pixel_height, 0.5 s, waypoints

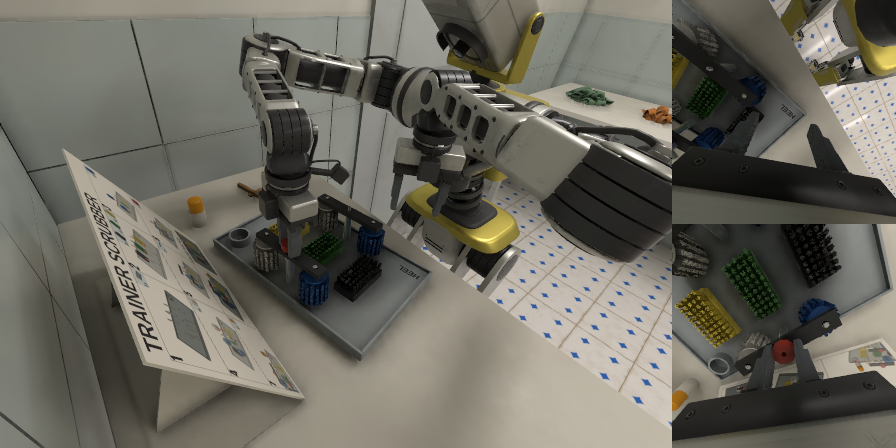R -54 398 445, 0 100 0, 53 0 -85, 27. L 175 349 518, 0 100 0, 99 0 -17, 68. Base. Camera 511, 4 61 79, 100 -7 0

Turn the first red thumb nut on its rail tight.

R289243113500636500473 L414205162500500500500 B500500500
